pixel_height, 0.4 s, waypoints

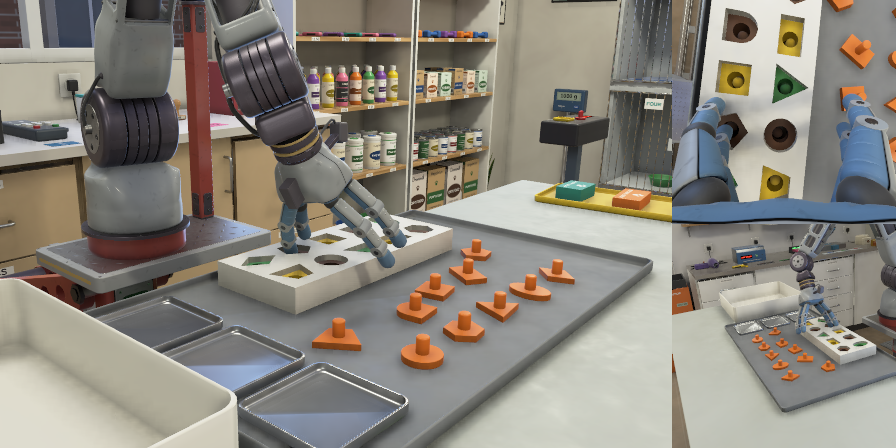R 11 260 832, 35 87 34, 82 -11 -56, 126, tips 18 -74 147, 18 74 147, -18 74 147, -18 -74 147. Base. Camera 318, 0 27 96, 100 -1 0

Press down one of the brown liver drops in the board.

R344244057500500500500t500500500i500500500m500500500r500500500 B500500500
